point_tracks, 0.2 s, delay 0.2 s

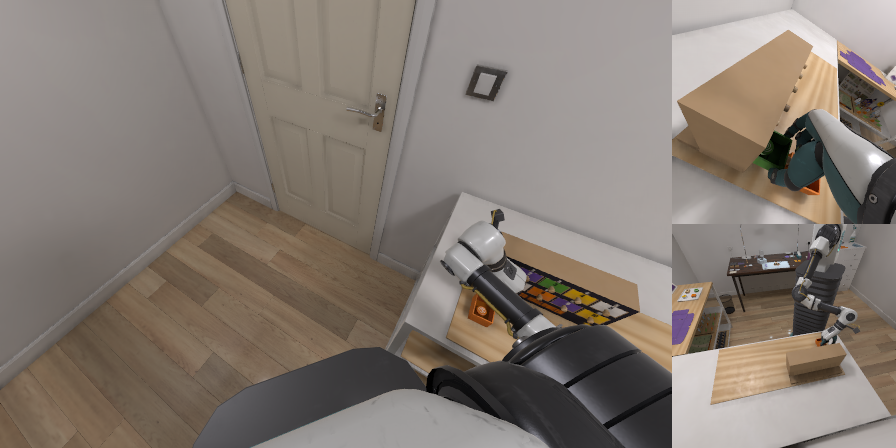R 438 162 724, 9 49 87, 86 40 -32, 31, tips 15 15 124, 15 76 125, 7 45 63, -10 43 56, -22 42 51. Base. Camera 745, 0 -62 -78
0: (516.1, 266.9, 0.620)
1: (484.6, 277.4, 0.732)
2: (503.9, 286.1, 0.716)
3: (0.015, 0.015, 0.124)
4: (0.015, 0.076, 0.125)
5: (0.007, 0.045, 0.063)
6: (-0.010, 0.043, 0.056)
7: (-0.022, 0.042, 0.051)
base: (0.000, 0.000, 0.000)

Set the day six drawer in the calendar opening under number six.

0: (516.1, 262.8, 0.627)
1: (487.8, 275.2, 0.736)
2: (501.1, 281.2, 0.725)
3: (0.016, 0.030, 0.122)
4: (0.017, 0.061, 0.122)
5: (0.007, 0.045, 0.062)
6: (-0.011, 0.044, 0.055)
7: (-0.021, 0.041, 0.051)
